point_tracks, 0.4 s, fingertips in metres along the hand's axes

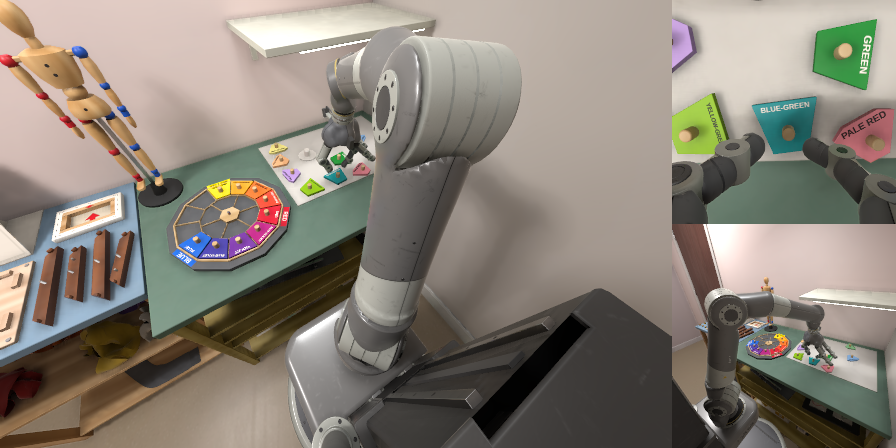R 4 -203 764, -8 49 87, 89 -37 28, 34, tips 0 -30 176, 30 124 157, 0 27 178, -30 122 159. Base. Camera 556, 0 -61 -79
0: (339.5, 134.2, 0.660)
1: (329.2, 165.7, 0.757)
2: (343.1, 161.1, 0.772)
3 thumb: (0.000, -0.030, 0.176)
4 index: (0.030, 0.124, 0.157)
5 middle: (0.000, 0.027, 0.178)
6 ring: (-0.030, 0.122, 0.159)
base: (0.000, 0.000, 0.000)

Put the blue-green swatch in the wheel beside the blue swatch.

0: (340.8, 137.2, 0.671)
1: (330.4, 167.6, 0.769)
2: (344.4, 163.2, 0.783)
3 thumb: (0.000, -0.029, 0.176)
4 index: (0.030, 0.124, 0.158)
6 ring: (-0.030, 0.126, 0.156)
